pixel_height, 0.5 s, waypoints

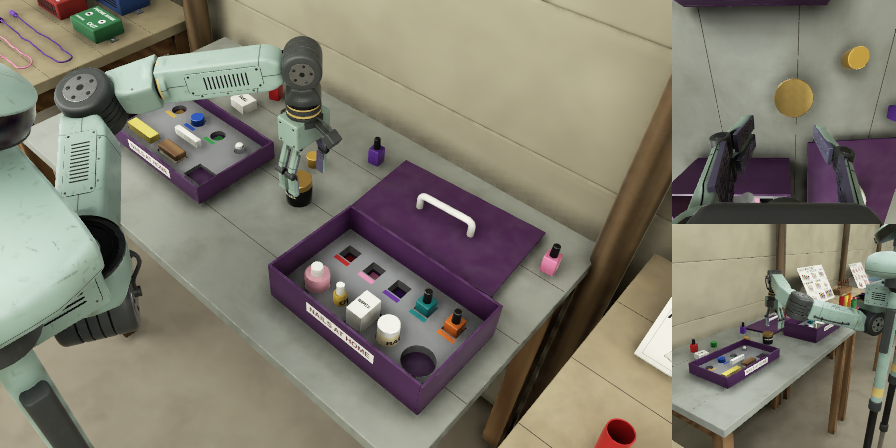R -50 816 933, 0 100 0, 70 0 72, 74. Base. Camera 914, 1 71 70, 100 -1 0

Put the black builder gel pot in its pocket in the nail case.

R297167085501500500500 B500500500
